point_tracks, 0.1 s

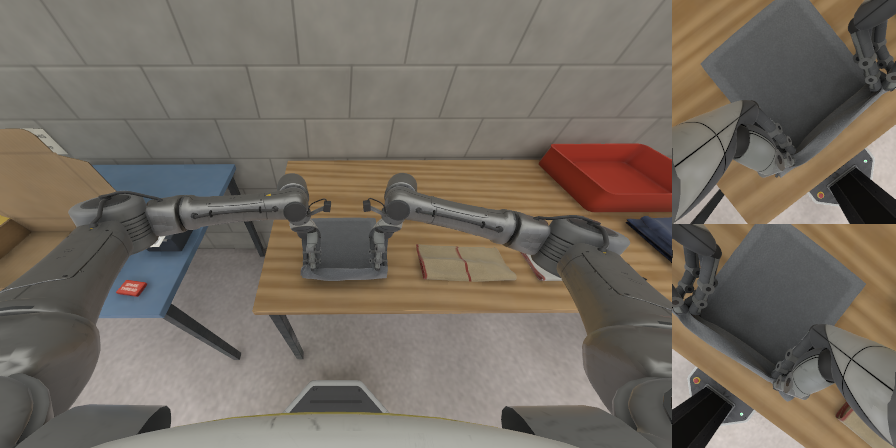R 120 121 665, -7 100 -2, -13 1 99, 0, tips 17 41 135, 26 54 136, 6 56 135, -11 51 131. L -66 122 667, 6 100 -2, -13 -1 -99, 0, tips 17 -40 135, 25 -55 136, 6 -59 135, -11 -52 131. Base. Head 0 49. Camera 644, 0 -66 -75
0: (378.1, 223.5, 0.667)
1: (376.6, 264.4, 0.655)
2: (374.5, 263.3, 0.675)
3: (0.017, 0.041, 0.135)
4: (0.026, 0.054, 0.136)
5: (0.006, 0.056, 0.135)
6: (-0.011, 0.051, 0.131)
10: (310.4, 223.7, 0.669)
11: (312.1, 264.6, 0.657)
12: (313.6, 263.4, 0.677)
13: (0.017, -0.040, 0.135)
14: (0.025, -0.055, 0.136)
15: (0.006, -0.059, 0.135)
16: (-0.011, -0.052, 0.131)
base: (0.000, 0.000, 0.000)
head: (0.001, 0.848)

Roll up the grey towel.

0: (377.1, 222.1, 0.678)
1: (376.3, 262.5, 0.661)
2: (374.2, 261.6, 0.682)
3: (0.022, 0.079, 0.116)
4: (0.019, 0.032, 0.125)
5: (0.006, 0.046, 0.130)
6: (-0.011, 0.052, 0.131)
10: (311.1, 222.4, 0.680)
11: (312.3, 262.6, 0.663)
12: (313.9, 261.8, 0.683)
13: (0.021, -0.077, 0.116)
14: (0.020, -0.035, 0.126)
15: (0.006, -0.049, 0.130)
16: (-0.011, -0.051, 0.131)
